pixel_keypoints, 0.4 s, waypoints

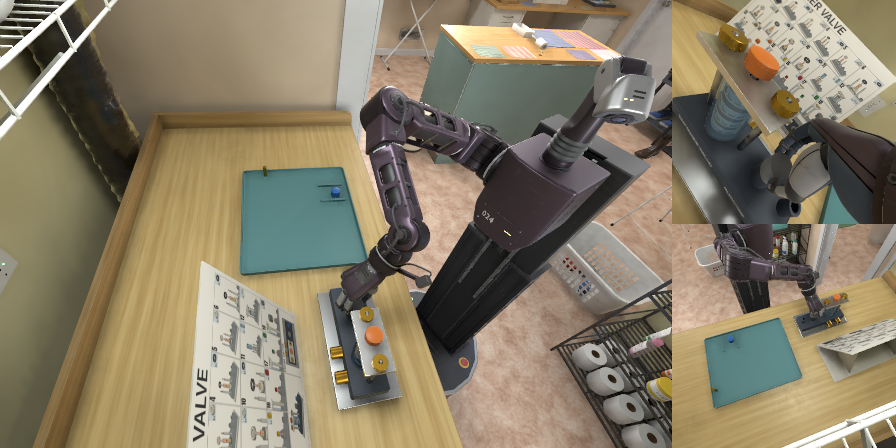R 43 174 688, -9 65 76, -88 31 -36, 26, tips 11 19 104, 21 57 105, 6 59 105, -9 36 47, -18 35 43. Base. Camera 723, 9 -65 -76

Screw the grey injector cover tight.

R527575500527613498511623501t500499500i500502500m500501500r500499500l500500500 B500500500
